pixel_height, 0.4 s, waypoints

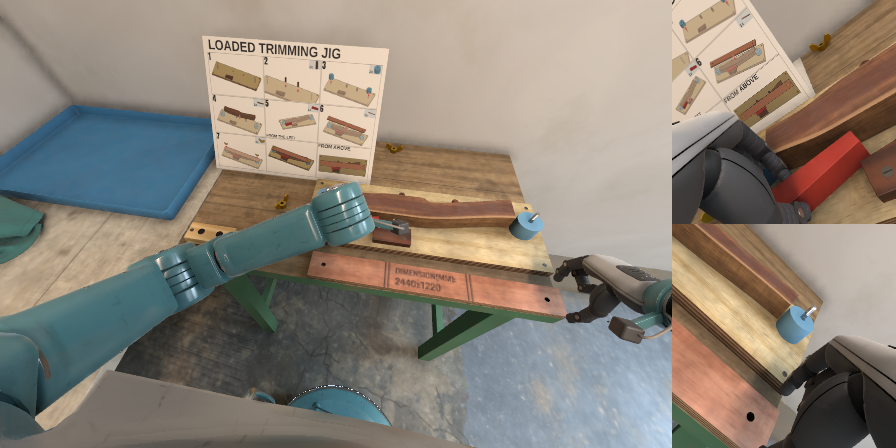R 412 451 164, 0 100 0, 17 0 98, 39, tips 16 9 125, 15 83 126, 6 44 73. L 18 453 326, 2 100 7, 10 7 -99, 9, tips 15 -29 124, 16 -63 124, 6 -45 63. Base. Camera 489, 0 82 58, 100 0 0

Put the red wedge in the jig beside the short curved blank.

R566294038500500500505t500497499i500504500m501500501 L344222034500500500491t502482494i502516494m500500500 B500500500
